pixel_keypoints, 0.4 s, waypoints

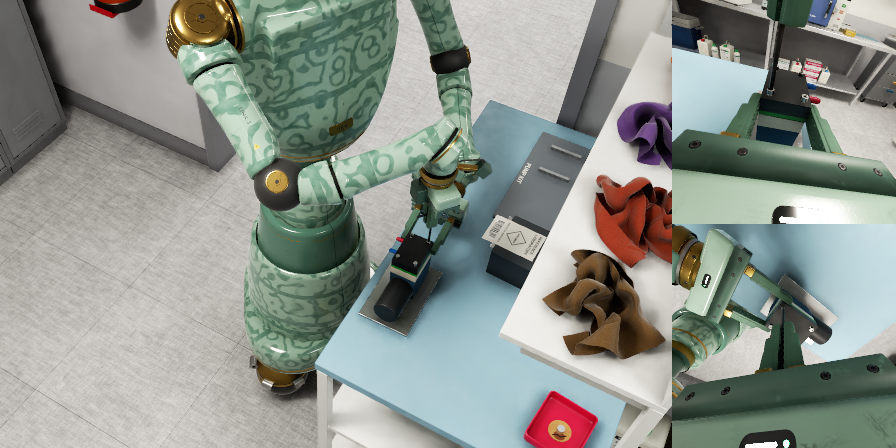R 183 -9 1438, 0 63 78, 34 73 -59, 3. L 172 37 1519, -47 78 -40, -88 -37 30, 56. Base. Camera 1296, 1 -63 -77

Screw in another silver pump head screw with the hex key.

R600428502595486501591494504 L607458500568516499597535501
